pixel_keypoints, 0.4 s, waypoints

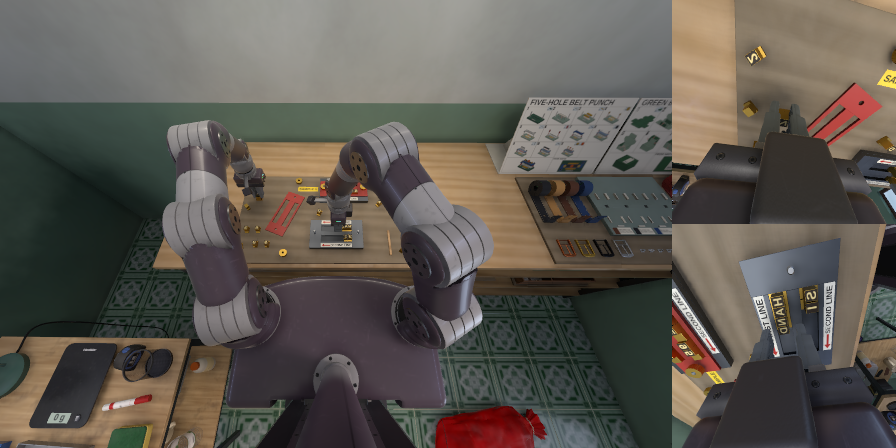R 7 0 823, 0 46 89, 0 89 -46, 34. L -307 -120 885, 0 46 89, 100 -2 1, 15. Base. Head 0 62. Camera 794, 0 -47 -88

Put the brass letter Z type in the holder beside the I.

R530465503526483503527501503 L432434451443463460438467454 B500500500 E500499
